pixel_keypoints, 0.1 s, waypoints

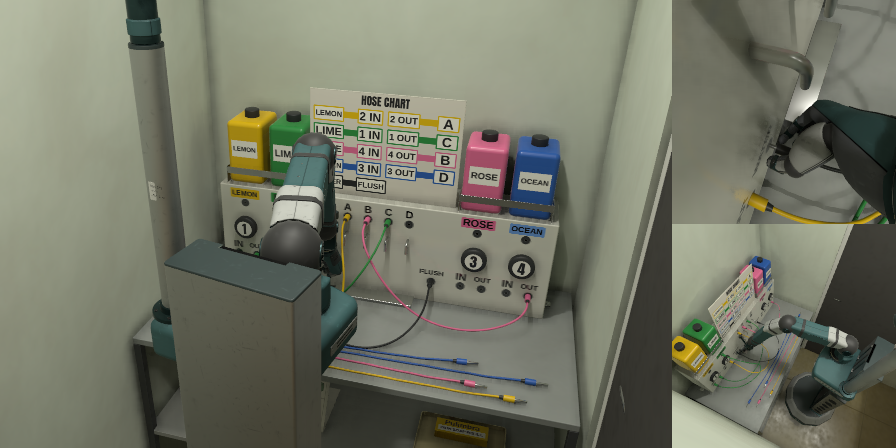R -42 126 1957, -45 21 87, 65 75 16, 14, tips 16 27 124, 15 68 125, 6 44 73. Base. Camera 1072, 1 -89 -45

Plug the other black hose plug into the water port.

R501560494482560496487570496t500500500i500499500m500500501 B500500500
